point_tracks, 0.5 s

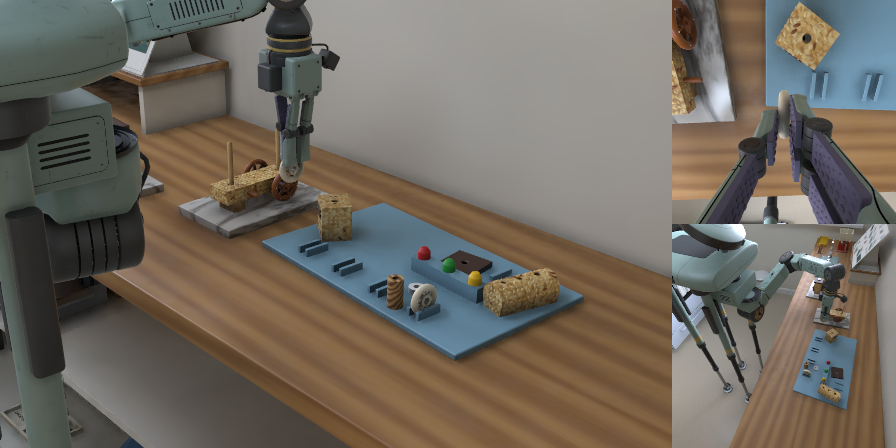R -66 -109 1411, 0 92 40, 65 31 -70, 9. Base. Camera 632, 1 -91 -41
0: (289.1, 70.0, 1.363)
1: (284.6, 147.1, 1.421)
2: (296.6, 152.1, 1.401)
base: (0.000, 0.000, 0.000)

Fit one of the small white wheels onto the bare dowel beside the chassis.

0: (243.7, 30.1, 1.430)
1: (240.7, 105.1, 1.488)
2: (251.9, 109.2, 1.469)
